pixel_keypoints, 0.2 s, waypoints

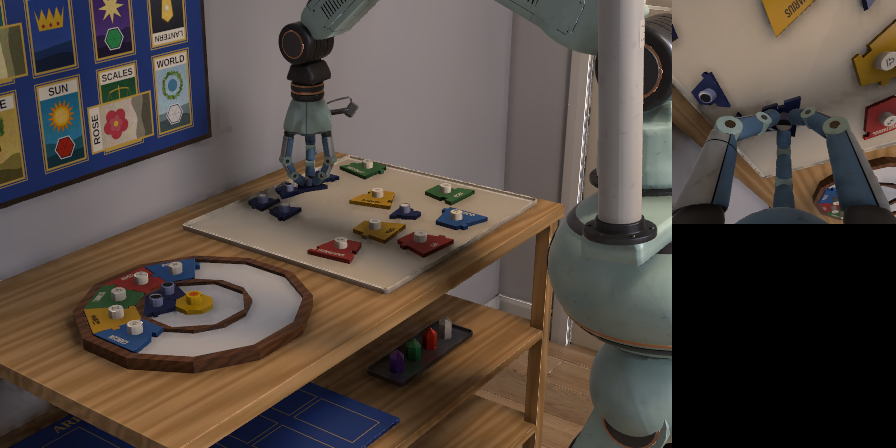R -49 -88 1895, 1 93 38, -4 38 -92, 14, tips 0 -14 146, 13 7 146, -14 8 146. Base. Camera 707, -1 -93 -37

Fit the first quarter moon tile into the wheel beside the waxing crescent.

R455348470458441467455447474t500510495i485492491m514492493 B500500500
